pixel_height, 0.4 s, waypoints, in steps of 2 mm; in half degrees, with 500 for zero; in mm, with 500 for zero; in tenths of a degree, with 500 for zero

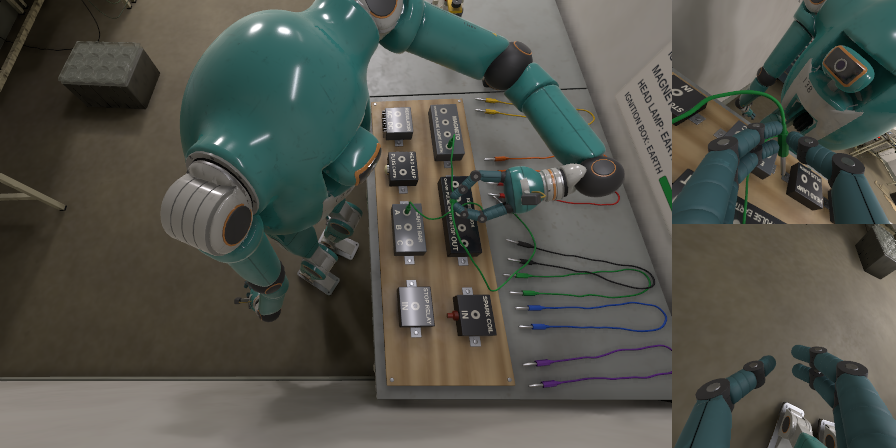R -390 1220 209, -54 74 40, 8 -43 90, 17, tips 0 -18 145, 12 16 146, -12 16 146. L 220 608 284, -94 35 -1, -21 -55 81, 5, tips 0 11 145, 12 -10 146, -12 -12 146. Base. Camera 1580, -5 93 36, 100 5 0

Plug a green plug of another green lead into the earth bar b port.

R248290180500500500501t500500500i500500501m500500501 L434206473452512523495t500488495i500510496m500511496 B500500500
